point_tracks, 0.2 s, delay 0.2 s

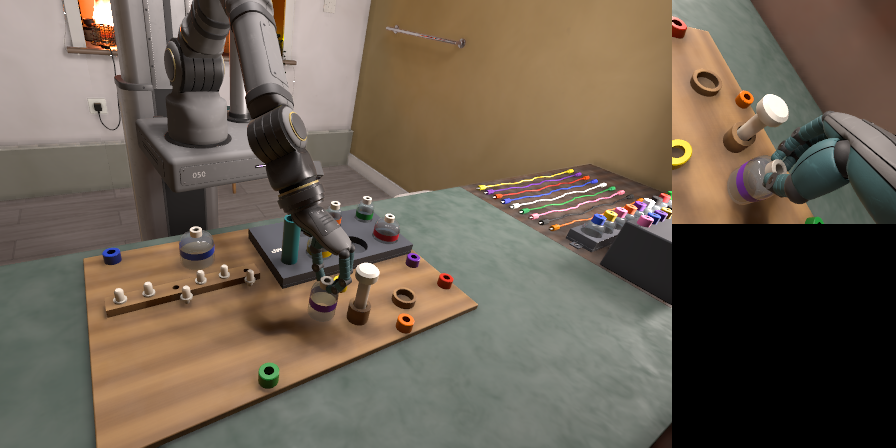R -13 81 550, -13 85 51, 77 41 -48, 12, tips 13 28 104, 18 53 105, 4 53 105. Base. Camera 1177, 13 -85 -51
0: (337.0, 207.4, 0.488)
1: (317.8, 272.7, 0.557)
2: (334.3, 283.2, 0.542)
3: (0.013, 0.028, 0.104)
4: (0.018, 0.053, 0.105)
5: (0.004, 0.053, 0.105)
base: (0.000, 0.000, 0.000)

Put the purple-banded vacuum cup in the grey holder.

0: (346.3, 141.7, 0.508)
1: (329.3, 214.5, 0.573)
2: (340.2, 219.3, 0.565)
3: (0.014, 0.039, 0.100)
4: (0.017, 0.044, 0.102)
5: (0.004, 0.049, 0.103)
